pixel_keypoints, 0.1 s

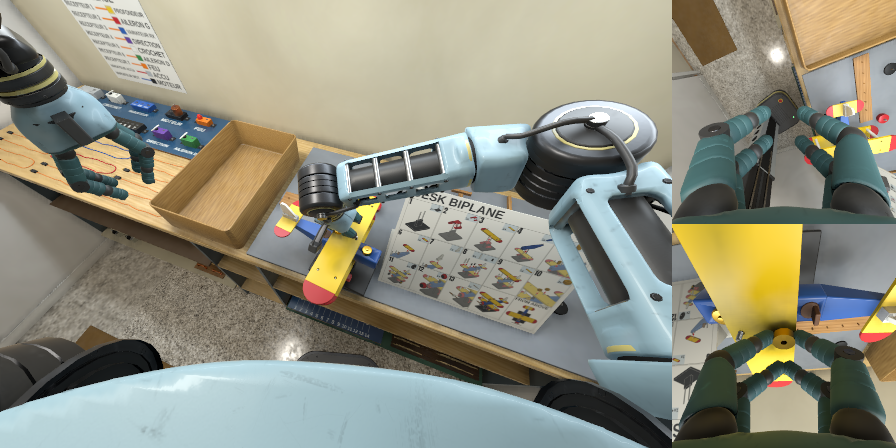R 13 -3 575, 17 21 96, -89 -39 25, 17, tips 19 -17 130, 19 17 131, -19 5 127, -19 -6 127. L -330 -72 374, 0 54 84, 66 -63 41, 26, tips 19 21 131, 19 -21 131, -19 -21 131, -19 21 131. Base. Head 5 57. Camera 693, 0 -54 -84

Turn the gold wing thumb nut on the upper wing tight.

R489469515509504493505494496t500515494i500477490m500489495r500511495 L217322502309418504276444499t500501500i500500500m500500500r500500500 B500500500
